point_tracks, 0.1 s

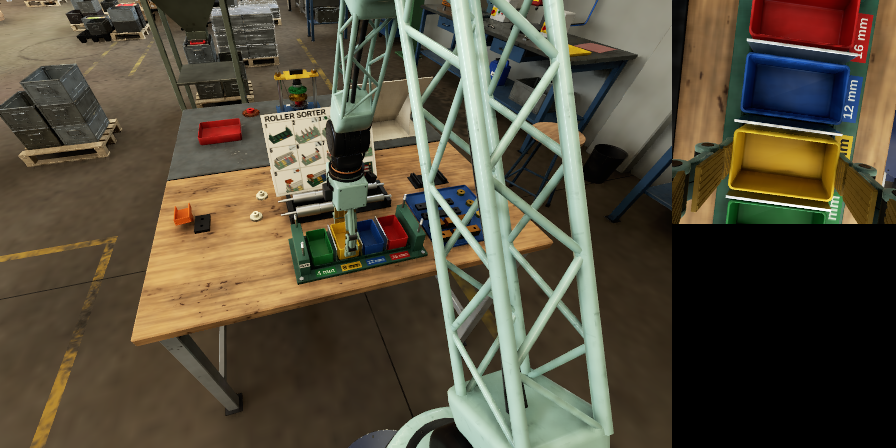R 26 38 914, 0 71 71, 26 68 -68, 108. Base. Head -15 45. Camera 738, 0 -71 -71
0: (344.3, 206.3, 0.829)
1: (338.0, 221.1, 0.957)
2: (349.5, 250.6, 0.870)
base: (0.000, 0.000, 0.000)
head: (-0.260, 0.785)

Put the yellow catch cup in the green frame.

0: (344.3, 207.5, 0.832)
1: (338.3, 223.0, 0.958)
2: (349.0, 250.5, 0.876)
head: (-0.262, 0.785)
